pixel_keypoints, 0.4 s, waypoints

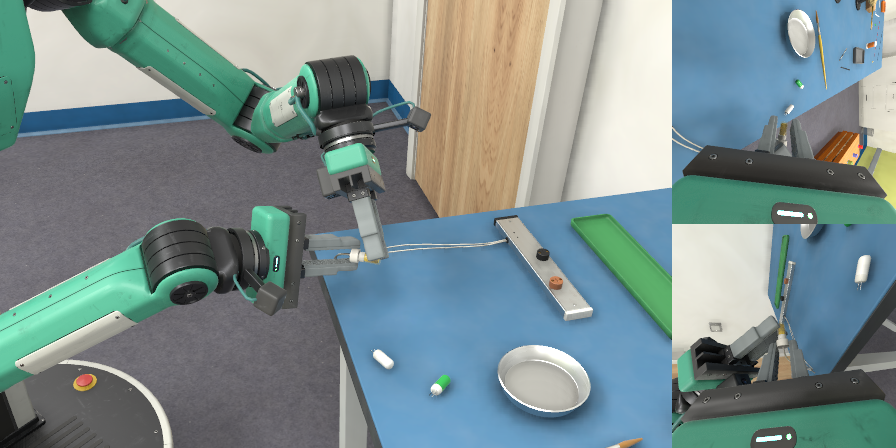R 13 36 875, 86 -2 51, -11 97 22, 16. L 49 31 866, 25 96 -12, -21 -7 -97, 20. Camera 610, 0 -82 -57

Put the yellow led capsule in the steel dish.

R420549500511524501508560500 L514396501536537506541538495
